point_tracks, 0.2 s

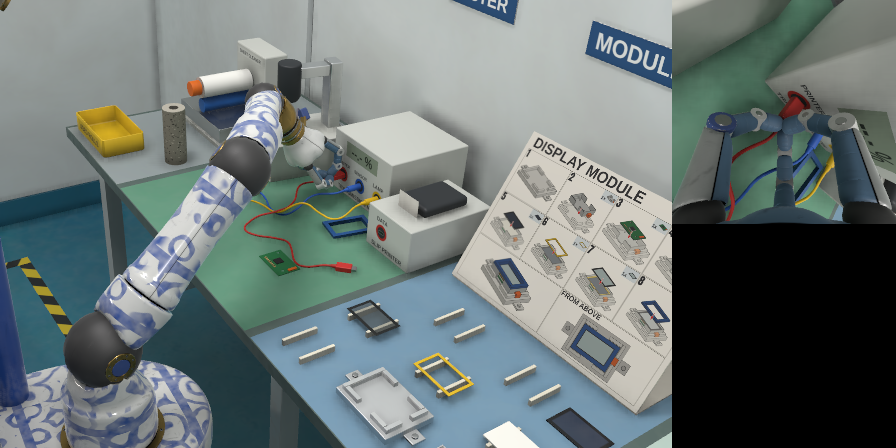R -11 -99 1704, 51 54 68, 75 12 -65, 1, tips 0 -10 133, 6 3 130, -7 5 133. Base. Camera 847, 6 -85 -52
0: (299.9, 142.5, 1.623)
1: (326.3, 176.1, 1.711)
2: (333.7, 177.0, 1.697)
3: (0.000, -0.010, 0.133)
4: (0.006, 0.003, 0.130)
5: (-0.007, 0.005, 0.133)
base: (0.000, 0.000, 0.000)

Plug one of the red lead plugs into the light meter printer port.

0: (299.2, 142.6, 1.622)
1: (325.9, 176.3, 1.710)
2: (332.9, 177.1, 1.697)
3: (0.000, -0.006, 0.130)
4: (0.003, 0.002, 0.129)
5: (-0.001, 0.001, 0.128)
base: (0.000, 0.000, 0.001)
